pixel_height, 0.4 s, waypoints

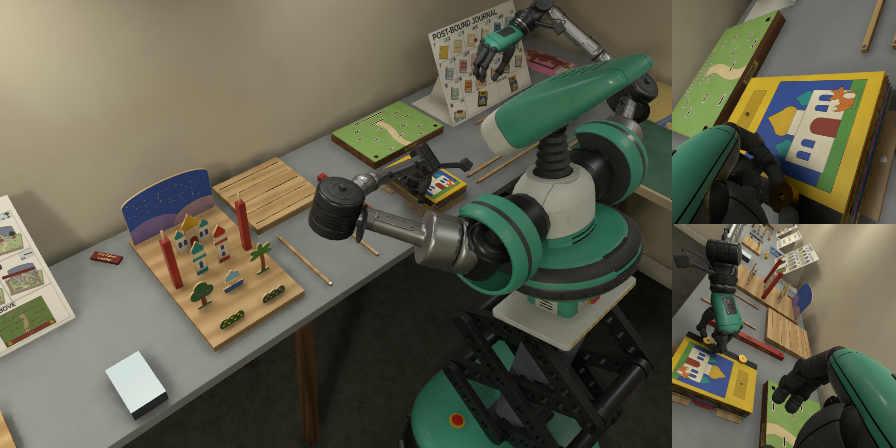R 412 732 1369, -22 97 -12, -86 -25 -44, 36, tips 15 22 125, 23 73 125, 6 72 125, -10 40 66, -21 39 59. L 219 960 1135, -1 100 -1, -1 -1 -100, 10, tips 18 -29 106, 18 -63 108, 7 -44 69, -10 -40 61, -21 -40 55. Base. Camera 992, 0 68 73, 100 0 0

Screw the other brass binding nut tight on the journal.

R487075259500500500501t500500500i500500500m500500500r500500500l500500500 L418195032501578499490t500493497i502509496m500500496r500500497l500500497 B500500500
